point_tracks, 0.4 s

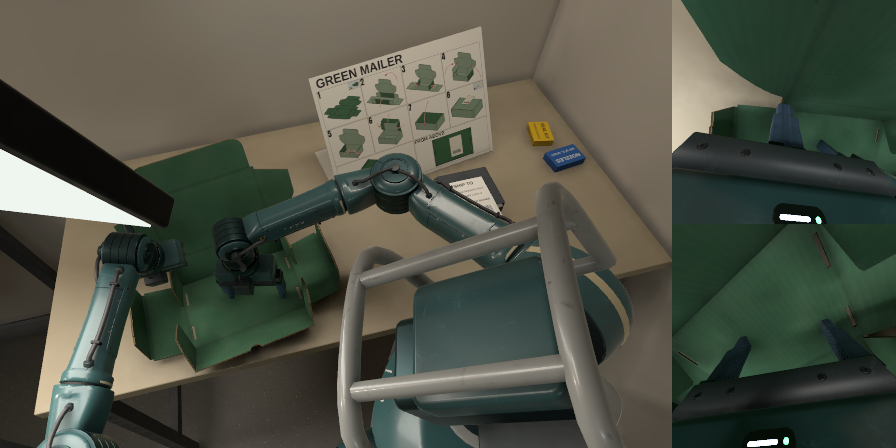R -168 145 942, 6 57 82, 100 -2 -7, 100. L -341 85 904, -6 19 98, 96 -26 11, 0. Base. Camera 857, -7 -57 -82
0: (242.7, 263.3, 0.844)
1: (228.2, 291.7, 0.946)
2: (283.9, 291.2, 0.938)
10: (146.3, 258.0, 0.786)
11: (172.3, 263.4, 0.905)
12: (162.5, 266.1, 0.903)
base: (0.000, 0.000, 0.000)

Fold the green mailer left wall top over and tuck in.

0: (243.1, 248.9, 0.802)
1: (230.7, 273.7, 0.910)
2: (280.2, 283.0, 0.895)
10: (149.4, 269.9, 0.793)
11: (175.5, 275.5, 0.911)
12: (165.7, 278.2, 0.909)
